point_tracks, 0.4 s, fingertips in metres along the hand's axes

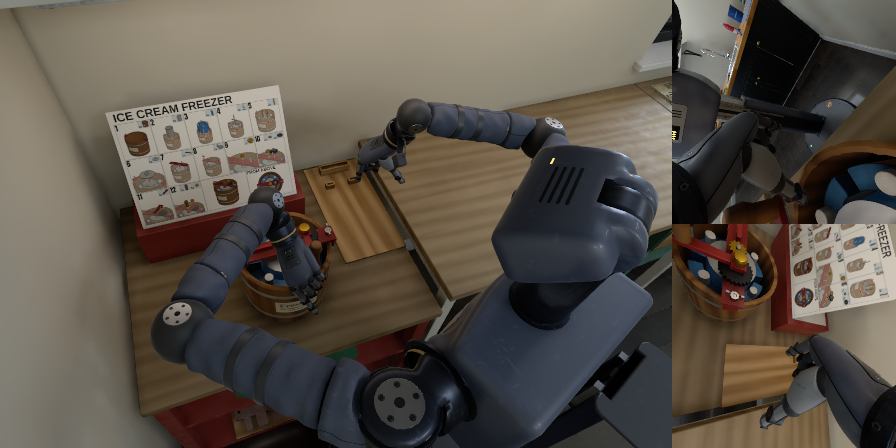R 107 -114 1098, 23 55 80, -95 -6 32, 68, tips 15 -10 124, 15 102 125, 6 44 74, -10 40 66, -21 39 60. L -61 142 970, 33 49 81, -27 -77 58, 70, tips 15 11 123, 15 -104 124, 6 -44 74, -9 -40 66, -21 -39 60. Base. Camera 1063, 6 -62 -78
0: (369.5, 145.0, 1.001)
1: (394.7, 178.4, 1.084)
2: (360.6, 177.5, 1.112)
3 thumb: (0.015, -0.010, 0.124)
4 index: (0.015, 0.102, 0.125)
5 middle: (0.006, 0.044, 0.074)
6 ring: (-0.010, 0.040, 0.066)
7 little: (-0.021, 0.039, 0.060)
10: (284.9, 264.5, 0.873)
11: (303.1, 270.1, 0.996)
12: (312.5, 304.3, 0.944)
13 thumb: (0.015, 0.011, 0.123)
14 index: (0.015, -0.104, 0.124)
15 middle: (0.006, -0.044, 0.074)
16 ring: (-0.009, -0.040, 0.066)
17 little: (-0.021, -0.039, 0.060)
base: (0.000, 0.000, 0.000)

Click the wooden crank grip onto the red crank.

0: (369.4, 145.1, 1.001)
1: (394.7, 178.5, 1.084)
2: (360.6, 177.5, 1.112)
4 index: (0.015, 0.103, 0.124)
6 ring: (-0.010, 0.041, 0.065)
10: (289.5, 268.6, 0.884)
11: (304.8, 273.5, 1.008)
12: (314.8, 307.6, 0.957)
13 thumb: (0.016, 0.010, 0.124)
14 index: (0.015, -0.103, 0.125)
15 middle: (0.006, -0.043, 0.075)
16 ring: (-0.010, -0.040, 0.066)
